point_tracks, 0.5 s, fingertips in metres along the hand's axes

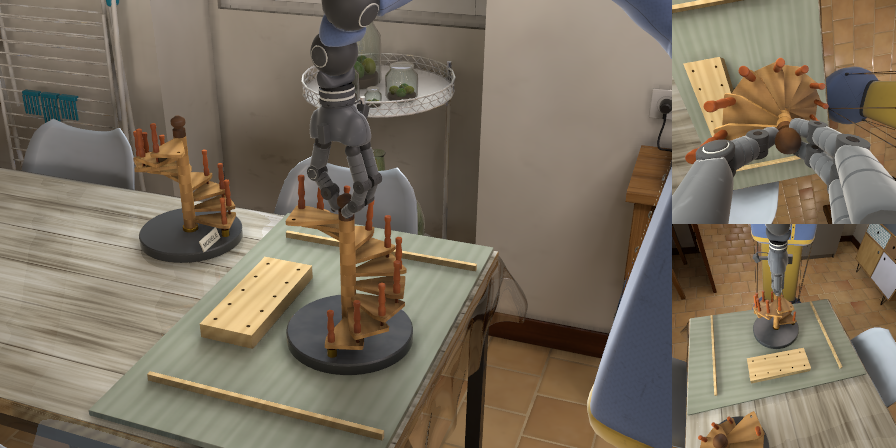R 14 -38 1569, 6 91 41, 80 20 -57, 12, tips 0 -17 176, 15 16 177, -15 18 178. Base. Camera 1735, -3 -89 -46
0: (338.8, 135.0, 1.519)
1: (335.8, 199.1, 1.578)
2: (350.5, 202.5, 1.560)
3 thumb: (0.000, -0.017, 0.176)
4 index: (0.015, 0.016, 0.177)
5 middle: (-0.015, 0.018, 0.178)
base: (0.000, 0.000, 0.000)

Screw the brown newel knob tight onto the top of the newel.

0: (338.5, 131.7, 1.515)
1: (330.4, 194.9, 1.580)
2: (355.7, 200.8, 1.548)
3 thumb: (0.000, -0.033, 0.176)
4 index: (0.015, 0.032, 0.177)
5 middle: (-0.015, 0.032, 0.177)
